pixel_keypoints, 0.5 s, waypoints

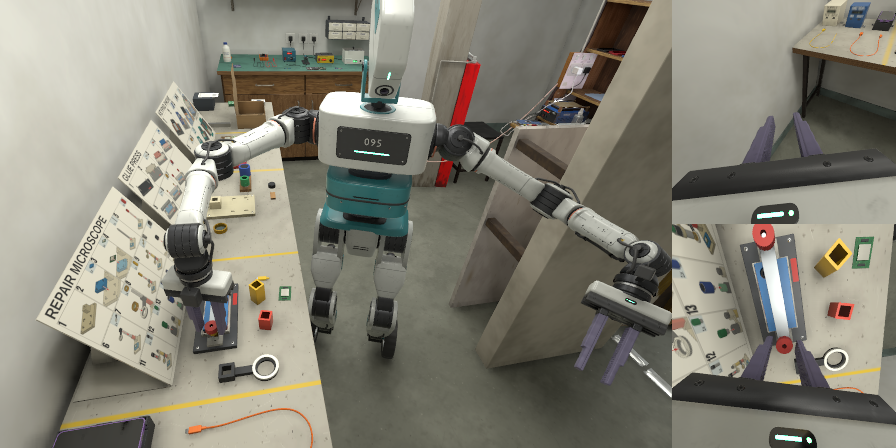R -288 235 797, -5 79 61, 99 11 -7, 42. L 501 286 672, -54 83 -15, -77 -41 48, 35. Base. Camera 1596, 5 -79 -60

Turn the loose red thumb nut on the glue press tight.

R365598500371650498379651502 L780637500 B500500500
